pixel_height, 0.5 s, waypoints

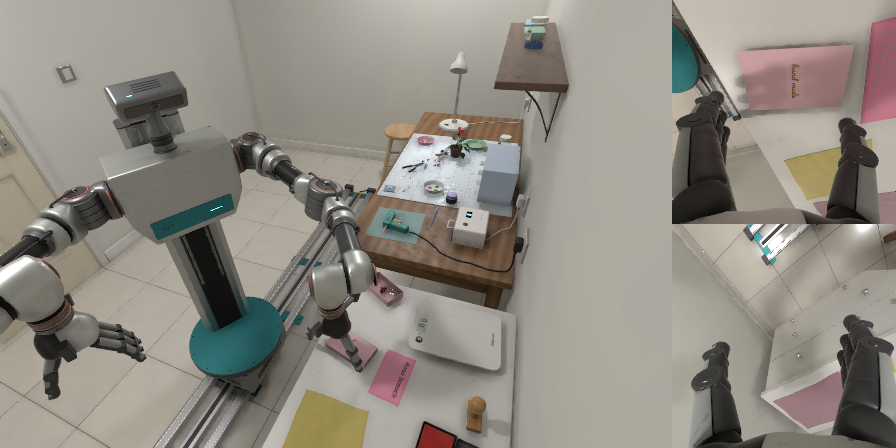R -507 607 379, 0 100 0, 81 0 58, 126, tips 0 -75 145, 23 74 147, 0 74 147, -23 74 147. L -57 787 523, 0 100 0, 70 0 -72, 126, tips 0 76 145, 23 -74 147, 0 -74 146, -23 -75 147. Base. Camera 892, -4 61 79, 100 7 0

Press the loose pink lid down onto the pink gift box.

R096367286 L349342094500487500500t500500500i500500500m500500500r500500500 B500500500
